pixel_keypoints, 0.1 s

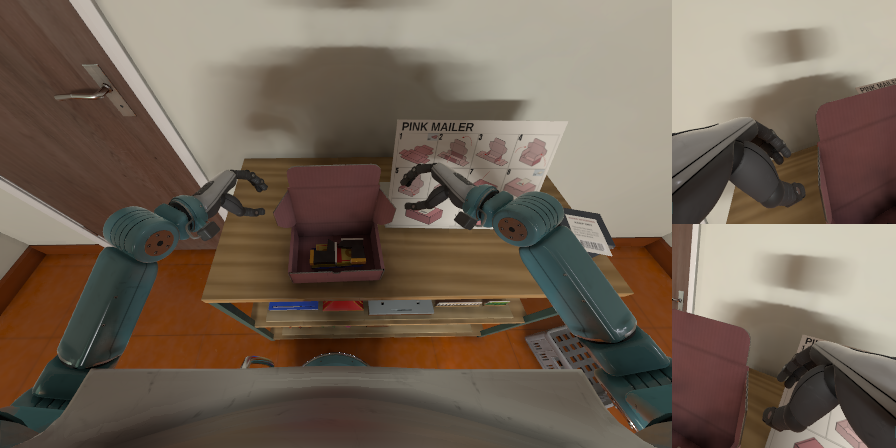R 166 -70 527, -57 21 79, -4 -97 23, 40, tips 15 19 125, 21 74 125, 4 74 125. L -171 -57 518, 54 17 82, 5 97 -23, 40, tips 15 -19 125, 21 -74 125, 4 -74 125. Base. Head 0 56. Camera 1357, 0 -56 -83

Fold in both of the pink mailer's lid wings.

R623422561572472524569436534t500500500i500500500m500500500 L370434562423481522425442538t500500499i500500500m500500500 B500500500 E500500
